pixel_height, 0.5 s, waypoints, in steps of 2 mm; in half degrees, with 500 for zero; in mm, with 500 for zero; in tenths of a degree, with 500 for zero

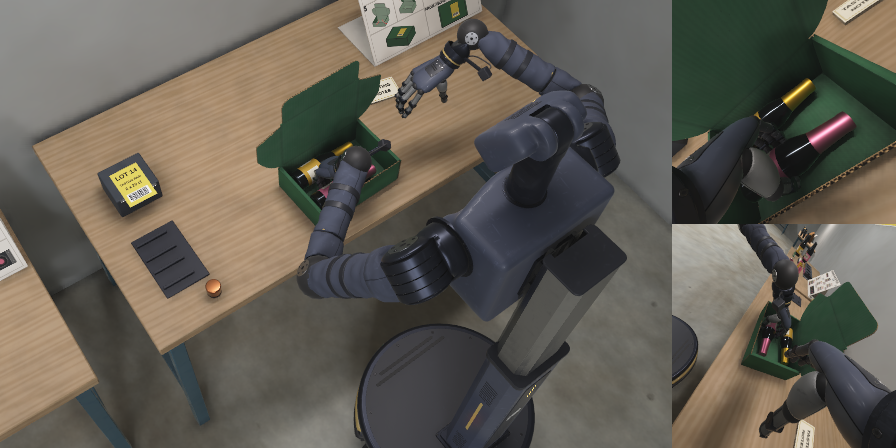R 278 1519 1272, -3 100 -1, -90 -3 -43, 96, tips 15 -12 123, 21 106 124, 4 106 126, -12 106 122, -28 104 102. L 70 1688 1130, 10 99 -13, 59 -17 -79, 48, tips 15 -14 125, 21 -77 126, 4 -77 125, -13 -77 122, -27 -74 109. Base. Camera 2502, 3 86 52, 100 -4 0

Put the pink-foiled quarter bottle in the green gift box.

R423105492t500500500i500500500r500500500l500500500 L339187407500500500512t500507500i500493500m500493500r500493500l500493500 B500500500
